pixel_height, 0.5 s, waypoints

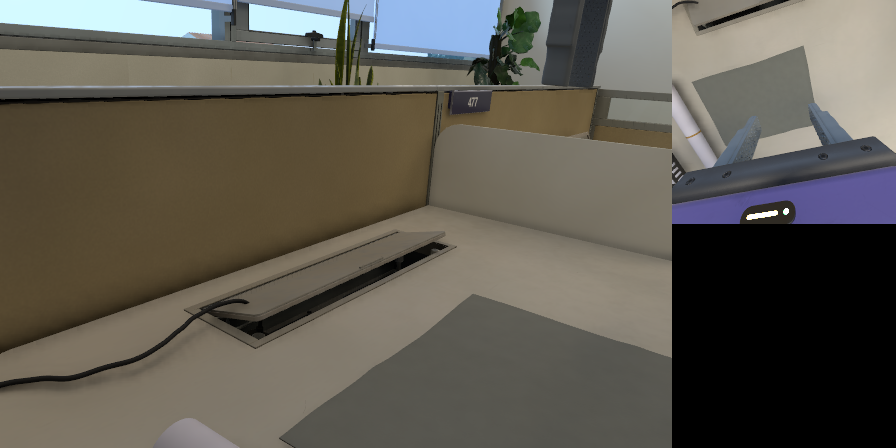R 245 0 563, -2 100 0, 66 2 75, 70. Camera 316, 1 30 96, 100 -5 0

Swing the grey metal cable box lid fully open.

R523116268498532520465
